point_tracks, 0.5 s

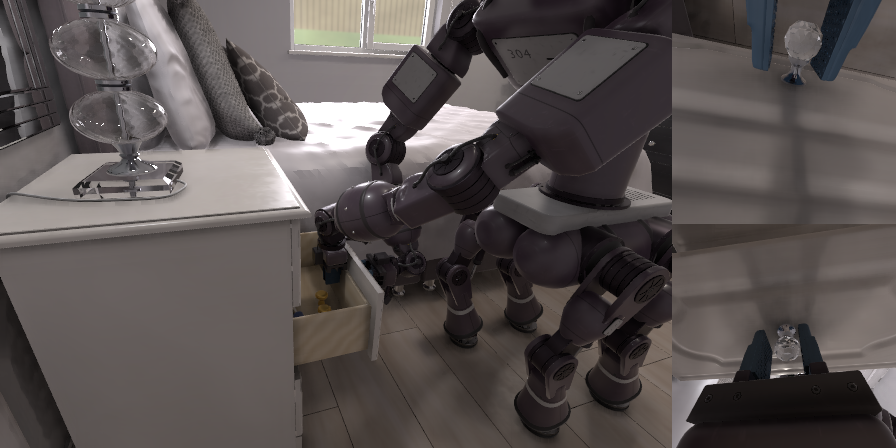R 53 136 950, -95 12 -29, 32 47 -82, 35. L -12 142 925, -2 88 47, 31 45 -84, 9. Camera 590, 3 -91 -42
0: (393.5, 265.9, 0.986)
1: (350.6, 266.9, 0.973)
2: (357.9, 278.8, 0.928)
10: (330.9, 237.3, 0.868)
11: (332.0, 279.2, 0.913)
12: (328.8, 273.0, 0.937)

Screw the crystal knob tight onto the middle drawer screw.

0: (394.1, 263.8, 0.977)
1: (351.0, 264.6, 0.964)
2: (358.1, 276.3, 0.920)
10: (331.1, 237.4, 0.868)
11: (331.6, 278.3, 0.916)
12: (329.4, 274.0, 0.933)
